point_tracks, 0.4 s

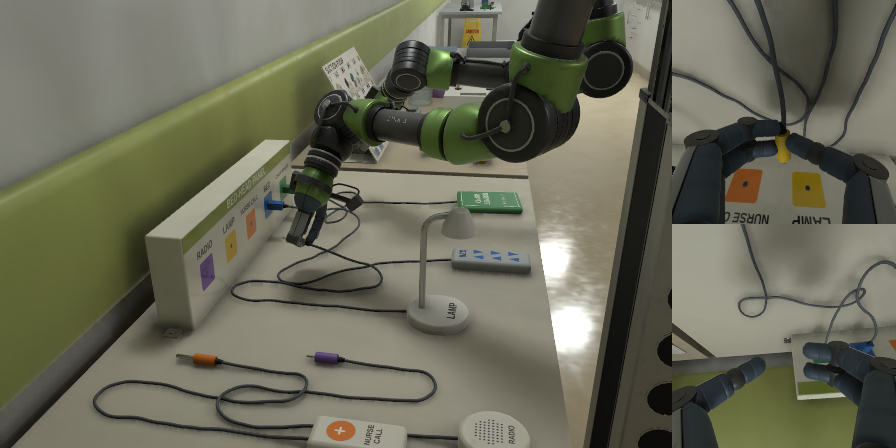R 48 -170 1365, -51 74 44, -22 39 -90, 36, tips 0 -27 129, 12 26 130, -12 26 131. L -64 38 1094, -24 85 48, -31 40 -86, 5, tips 0 10 126, 12 -12 130, -12 -12 131. Base. Camera 523, -3 -92 -39
0: (386.4, 101.4, 1.312)
1: (359.2, 142.7, 1.390)
2: (354.5, 149.7, 1.340)
3: (0.000, -0.027, 0.129)
4: (0.012, 0.026, 0.130)
5: (-0.012, 0.026, 0.131)
10: (313.9, 185.2, 1.037)
11: (296.5, 247.5, 1.084)
12: (301.5, 241.4, 1.105)
13: (0.000, 0.010, 0.126)
14: (0.012, -0.012, 0.130)
15: (-0.012, -0.012, 0.131)
base: (0.000, 0.000, 0.000)

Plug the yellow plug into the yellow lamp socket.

0: (385.8, 101.6, 1.312)
1: (358.7, 142.9, 1.391)
2: (353.9, 150.0, 1.340)
10: (270.5, 187.3, 1.014)
11: (265.1, 253.1, 1.060)
12: (270.1, 248.0, 1.077)
13: (0.000, -0.008, 0.113)
14: (0.012, 0.006, 0.119)
15: (-0.012, 0.006, 0.119)
